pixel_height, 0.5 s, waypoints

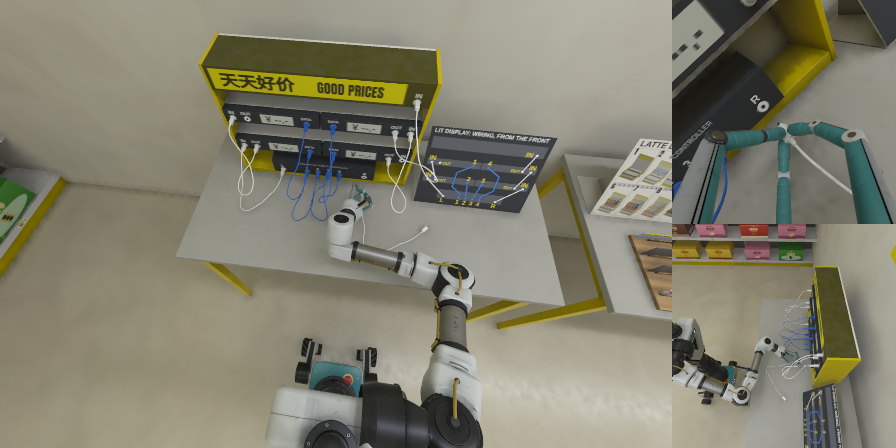R 99 908 600, 31 53 79, 21 77 -60, 5, tips 0 -4 198, 10 5 198, -10 5 198. Base. Camera 960, 0 89 46, 100 0 0

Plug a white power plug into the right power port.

R361184052500499500504t500511496i477491490m523491490 B500500500
